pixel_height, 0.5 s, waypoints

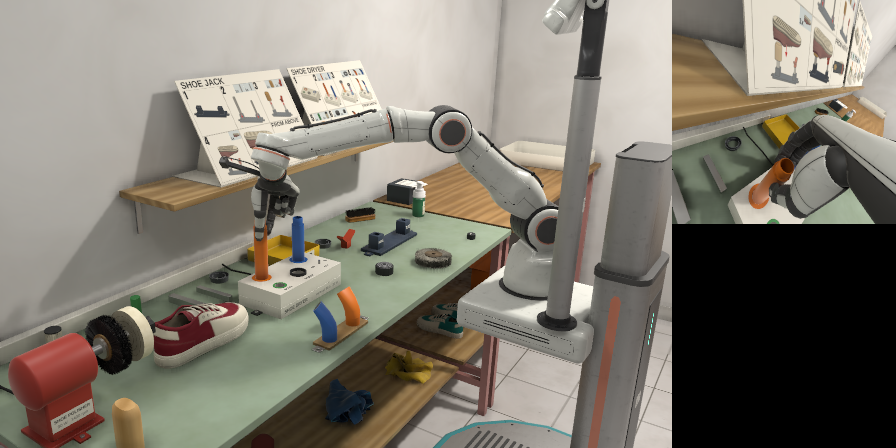R -196 553 1566, -17 98 5, 10 -4 99, 26, tips 22 41 176, 33 91 178, 8 87 178, -15 61 79, -31 59 72. Base. Camera 762, 0 32 95, 100 0 0

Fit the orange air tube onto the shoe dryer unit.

R261231203500500500485t502524493i498487496m500489496r500500500l501500500
